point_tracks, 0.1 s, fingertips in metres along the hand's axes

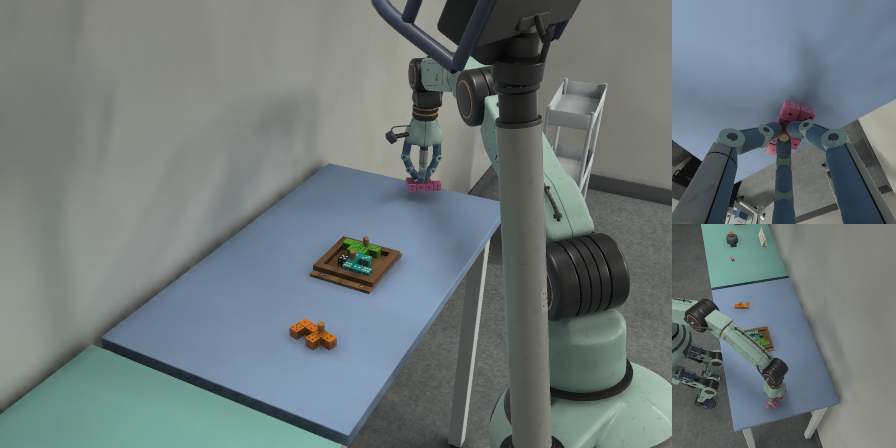R 205 -118 1735, 0 87 49, 6 -49 87, 8, tips 0 -12 146, 11 6 146, -10 6 146. Base. Camera 1608, 0 -87 -49
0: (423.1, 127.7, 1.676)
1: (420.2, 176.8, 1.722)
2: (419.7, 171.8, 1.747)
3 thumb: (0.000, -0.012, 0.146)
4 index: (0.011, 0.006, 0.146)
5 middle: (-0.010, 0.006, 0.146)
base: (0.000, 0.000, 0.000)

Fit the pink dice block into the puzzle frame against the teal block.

0: (423.6, 121.3, 1.668)
1: (420.5, 170.0, 1.718)
2: (420.2, 166.5, 1.735)
3 thumb: (0.000, -0.002, 0.141)
4 index: (-0.002, -0.001, 0.139)
5 middle: (0.003, -0.002, 0.138)
